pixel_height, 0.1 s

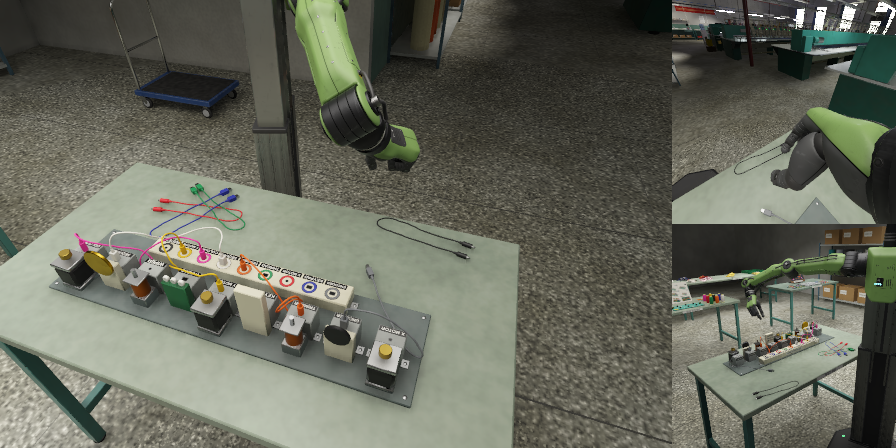R 90 435 676, -13 87 47, 97 1 25, 17, tips 15 24 124, 15 69 125, 7 43 74, -10 40 66. Base. Camera 796, -1 66 75, 100 1 0

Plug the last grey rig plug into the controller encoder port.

R384168348500500500501t500500500i500500500m500500499r500500499 B500500500
